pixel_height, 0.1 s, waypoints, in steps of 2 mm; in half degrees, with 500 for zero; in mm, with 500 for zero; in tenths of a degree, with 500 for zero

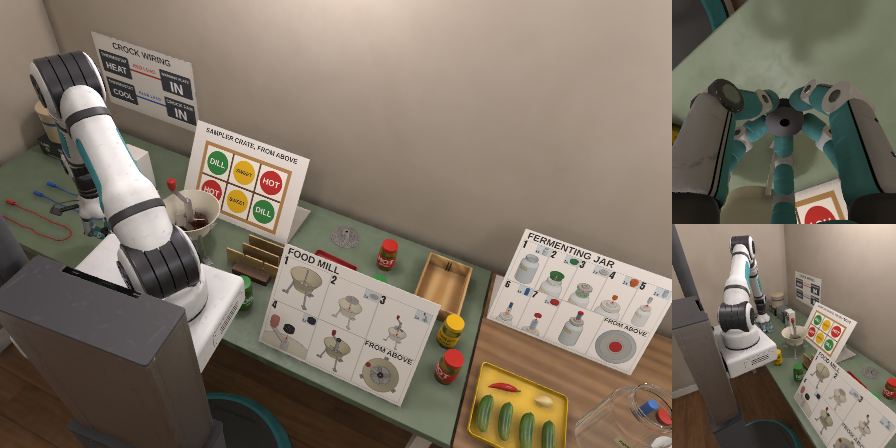R -578 1021 919, 1 100 -1, 38 0 92, 27, tips 0 -21 146, 20 -7 146, 14 17 147, -13 18 146, -20 -7 146. Base. Camera 1924, 7 71 70, 100 -10 0

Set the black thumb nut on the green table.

R112246413501496500486t500511495i483505491m488485491r509487492l516507491 B500500500
